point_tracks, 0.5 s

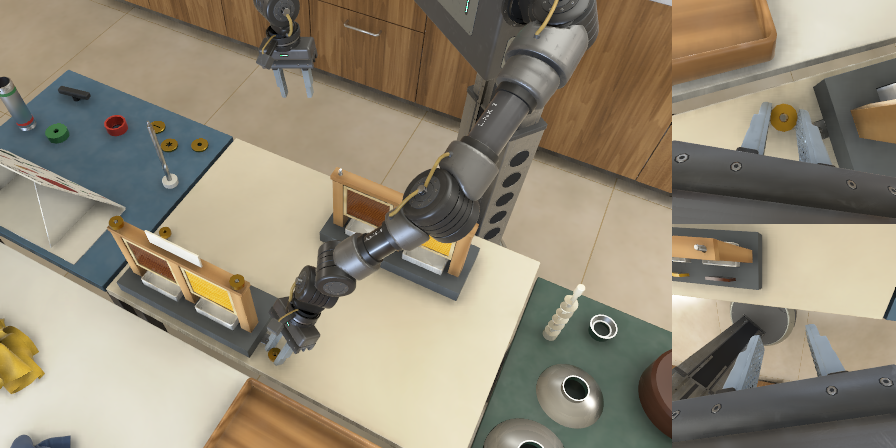R -86 -294 1295, 14 65 75, -97 -6 24, 48. L -129 275 1254, -45 73 51, -54 -68 49, 28. Base. Camera 1210, -1 -58 -82
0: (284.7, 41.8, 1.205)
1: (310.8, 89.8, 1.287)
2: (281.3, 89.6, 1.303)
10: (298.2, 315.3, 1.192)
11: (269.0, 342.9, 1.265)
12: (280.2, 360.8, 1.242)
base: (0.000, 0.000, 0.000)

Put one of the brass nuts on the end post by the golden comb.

0: (284.9, 41.7, 1.205)
1: (311.0, 89.7, 1.287)
2: (281.5, 89.5, 1.303)
10: (314.5, 298.9, 1.134)
11: (286.8, 334.0, 1.202)
12: (292.9, 341.2, 1.194)
